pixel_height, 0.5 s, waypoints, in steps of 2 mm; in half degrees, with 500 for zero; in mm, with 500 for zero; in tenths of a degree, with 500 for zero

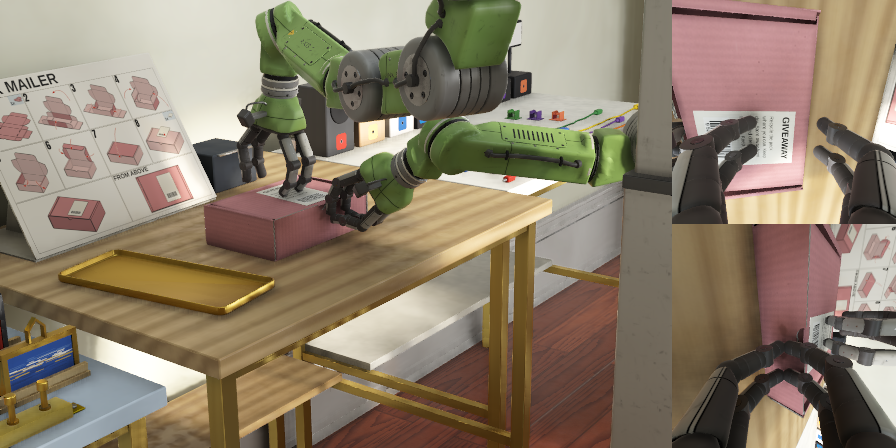R -3 487 1648, -64 56 53, -43 -83 35, 0, tips 19 -6 146, 18 7 146, -18 6 146, -18 -7 146. L -116 450 1717, -11 99 10, -76 -14 63, 66, tips 18 44 147, 18 -38 146, -18 -39 146, -18 44 146. Base. Camera 1316, -1 29 96, 100 3 0

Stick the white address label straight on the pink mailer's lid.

R341210414t500502499i500497499m500496498r500505499 L293186430499500500514t500500500i500486501m500488501r500500500 B500500500
